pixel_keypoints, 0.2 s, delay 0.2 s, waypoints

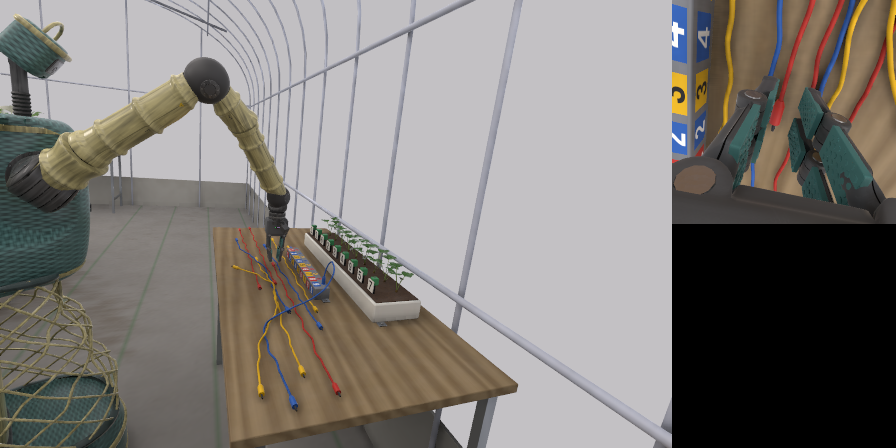R -239 121 1353, -11 97 23, -94 -3 -33, 22. Base. Camera 498, 10 -97 -23

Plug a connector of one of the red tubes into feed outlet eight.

R439511505441556504433556506 B500500500
